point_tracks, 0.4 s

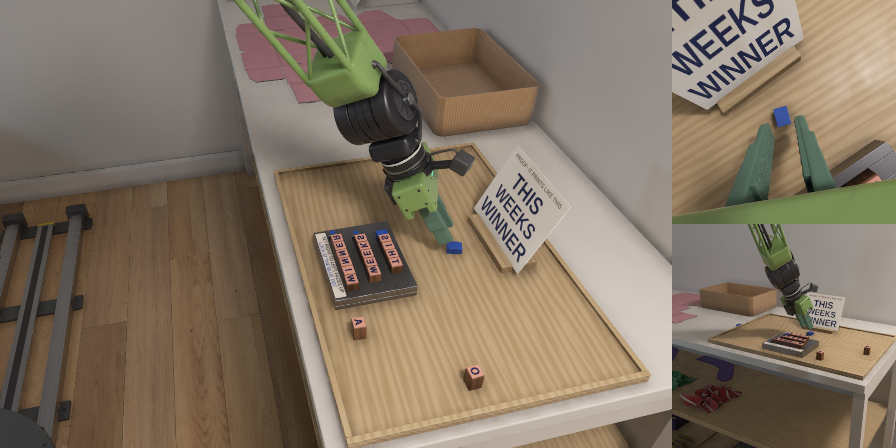R 173 17 913, 49 72 50, -16 63 -76, 25. Camera 651, -1 -76 -65
0: (413.4, 175.5, 0.853)
1: (446.3, 224.6, 0.930)
2: (446.0, 243.5, 0.896)

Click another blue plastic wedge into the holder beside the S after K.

0: (415.1, 182.7, 0.856)
1: (447.4, 228.3, 0.937)
2: (448.8, 247.8, 0.903)
